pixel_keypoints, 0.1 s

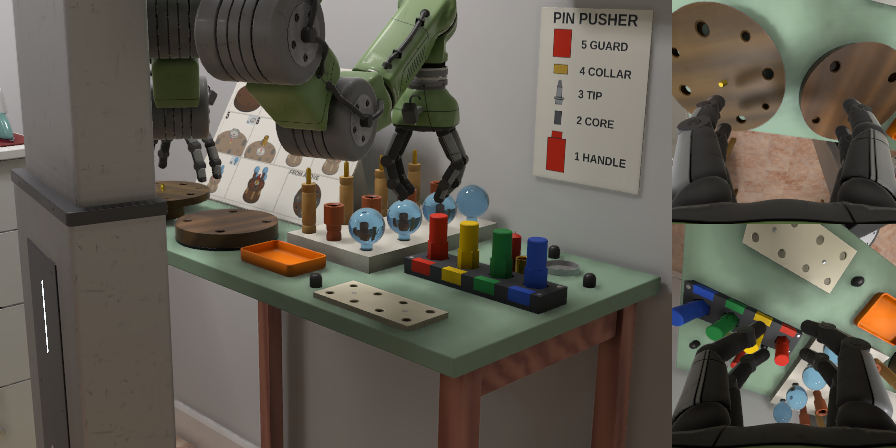R 128 -50 1384, 0 97 25, -94 -8 33, 38, tips 19 -27 147, 18 27 147, -18 27 147, -18 -26 147. L -283 -102 1740, 0 97 25, 77 16 -62, 126, tips 18 74 147, 18 -74 147, -18 -74 147, -18 74 147. Base. Camera 448, 0 -97 -25

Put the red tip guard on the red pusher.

R588327500607451499566447500i500500500m500499500r500500500 L343318500 B500500500
